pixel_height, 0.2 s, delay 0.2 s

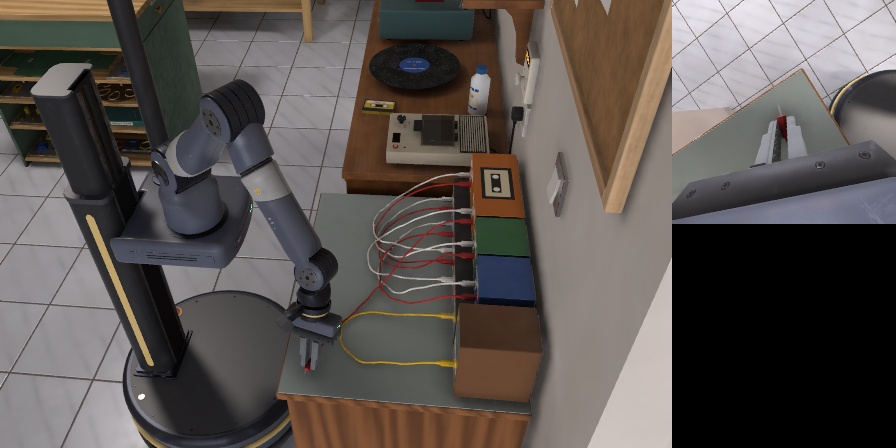R -107 1116 787, -12 95 -28, -92 1 40, 11. Base. Camera 1154, -3 68 73, 100 5 0

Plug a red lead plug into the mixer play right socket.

R328322116500453501489 B500500500
